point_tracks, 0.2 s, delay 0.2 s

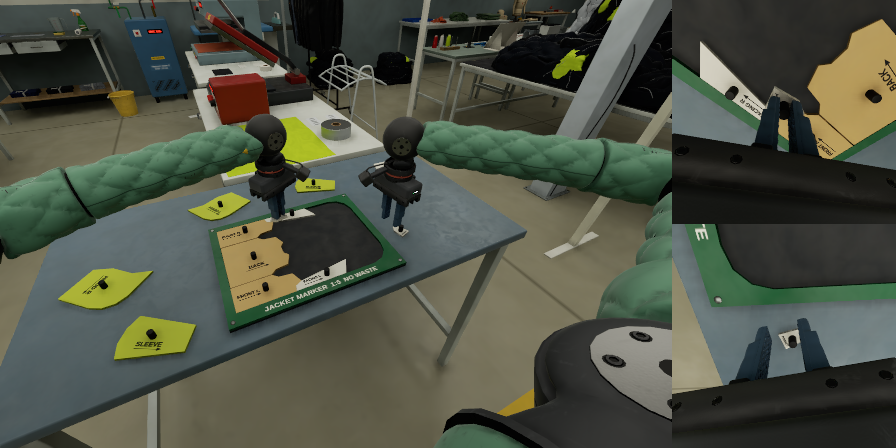R 141 -16 742, -1 77 63, -58 -52 63, 30. L -151 -31 766, 0 77 64, -57 52 -63, 11. Base. Camera 529, 0 -77 -64
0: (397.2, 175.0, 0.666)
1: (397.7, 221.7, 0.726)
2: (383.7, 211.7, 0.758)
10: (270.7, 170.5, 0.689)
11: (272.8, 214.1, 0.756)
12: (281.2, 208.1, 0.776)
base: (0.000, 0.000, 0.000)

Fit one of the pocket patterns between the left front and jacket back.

0: (408.3, 178.8, 0.705)
1: (408.1, 222.7, 0.766)
2: (394.4, 213.1, 0.797)
10: (276.3, 197.5, 0.607)
11: (279.1, 242.1, 0.678)
12: (286.3, 238.2, 0.688)
